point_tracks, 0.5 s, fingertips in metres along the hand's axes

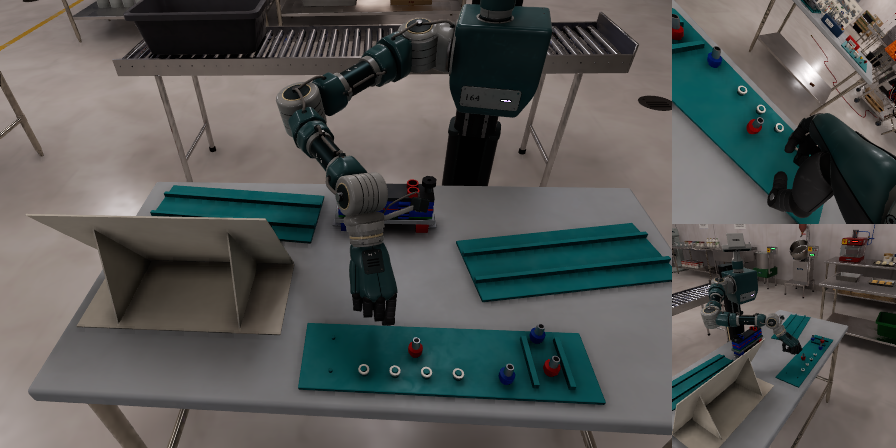R 83 159 841, 5 74 67, 15 66 -74, 15, tips 17 25 106, 17 68 108, 6 44 74, -10 40 66, -21 39 60. Base. Camera 751, -4 -75 -66
0: (381.5, 265.2, 0.760)
1: (378.0, 302.0, 0.854)
2: (382.3, 317.4, 0.828)
3 thumb: (0.017, 0.025, 0.106)
4 index: (0.017, 0.068, 0.108)
5 middle: (0.006, 0.044, 0.074)
6 ring: (-0.010, 0.040, 0.066)
7 little: (-0.021, 0.039, 0.060)
base: (0.000, 0.000, 0.000)

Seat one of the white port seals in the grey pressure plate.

0: (396.0, 318.2, 0.714)
1: (391.1, 351.5, 0.807)
2: (394.3, 369.8, 0.780)
3 thumb: (0.017, 0.026, 0.106)
